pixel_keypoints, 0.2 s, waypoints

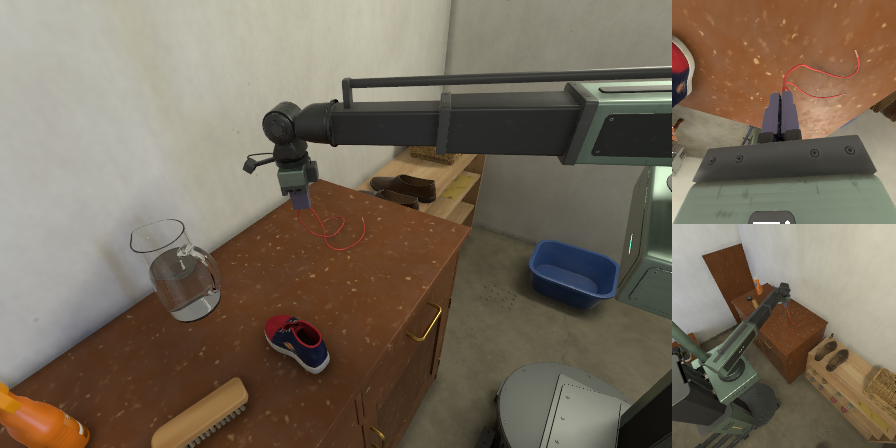R -78 -49 718, 12 79 61, 1 -61 79, 1. Camera 724, -10 -79 -61

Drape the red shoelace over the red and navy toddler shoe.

R449360454460442462461436455
